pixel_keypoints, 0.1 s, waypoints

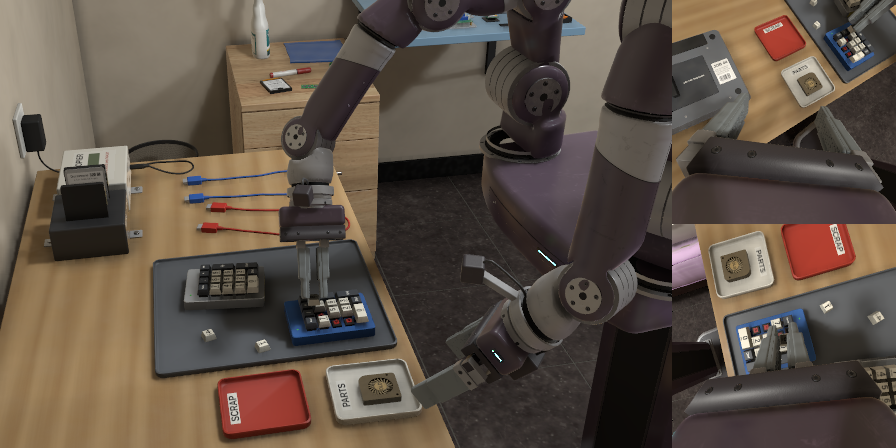R -32 97 1257, 4 100 -7, -100 3 -9, 15. L 126 169 1001, -61 48 63, 48 -42 77, 94. Base. Camera 791, 0 -86 -51

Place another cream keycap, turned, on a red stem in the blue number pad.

R473482501491601498471604497 L682652500 B500500500
